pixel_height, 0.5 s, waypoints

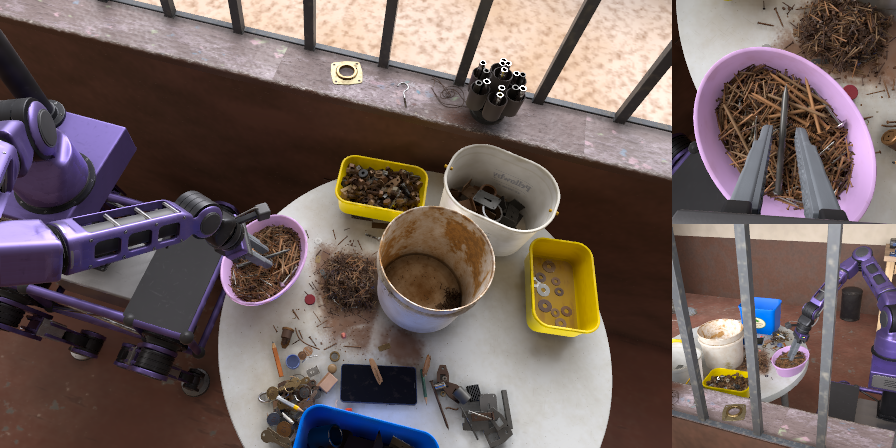R -121 976 455, 37 92 12, 29 0 -96, 24. Camera 1042, 3 88 48, 100 -3 0

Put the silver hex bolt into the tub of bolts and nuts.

R272245099500514499500
